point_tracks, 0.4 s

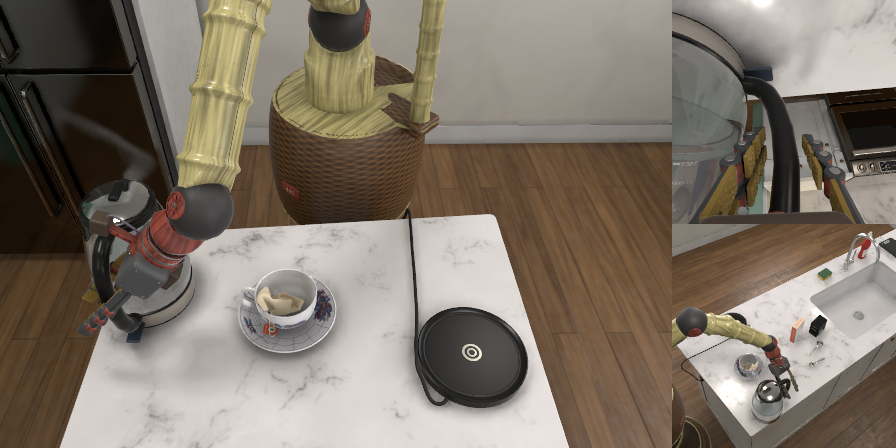R -364 131 819, -69 55 47, 1 66 -75, 46. Camera 788, 0 -71 -71
0: (136.1, 269.5, 0.762)
1: (101.9, 292.8, 0.843)
2: (88.0, 326.9, 0.794)

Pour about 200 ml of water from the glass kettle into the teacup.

0: (136.1, 268.9, 0.762)
1: (97.9, 302.3, 0.828)
2: (92.4, 315.6, 0.809)
